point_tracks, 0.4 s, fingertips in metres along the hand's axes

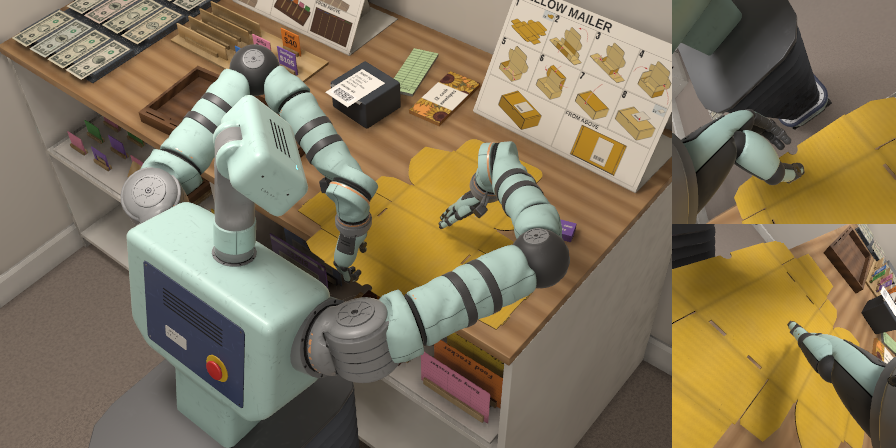R 274 22 1855, 32 80 51, -67 -19 72, 24, tips 47 87 63, 22 118 85, 4 129 85. L 42 68 1808, 36 24 90, 39 -92 9, 30, tips 13 -18 104, 17 -60 105, 4 -62 105. Base. Camera 2230, -8 -69 -72
0: (460.0, 183.7, 1.794)
1: (484.5, 236.4, 1.839)
2: (467.2, 232.0, 1.871)
3 thumb: (0.047, 0.087, 0.063)
4 index: (0.022, 0.118, 0.085)
5 middle: (0.004, 0.129, 0.085)
10: (334.5, 244.7, 1.700)
11: (362.2, 246.5, 1.810)
12: (351.9, 270.8, 1.806)
13 thumb: (0.013, -0.018, 0.104)
14 index: (0.017, -0.060, 0.105)
15 middle: (0.004, -0.062, 0.105)
base: (0.000, 0.000, 0.000)

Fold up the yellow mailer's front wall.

0: (460.2, 183.8, 1.794)
1: (484.7, 236.5, 1.839)
2: (467.3, 232.1, 1.870)
4 index: (0.022, 0.120, 0.082)
5 middle: (0.003, 0.129, 0.085)
10: (329.0, 272.8, 1.678)
11: (366.4, 269.9, 1.779)
12: (353.8, 292.5, 1.783)
13 thumb: (0.013, -0.017, 0.104)
14 index: (0.018, -0.060, 0.105)
15 middle: (0.004, -0.061, 0.106)
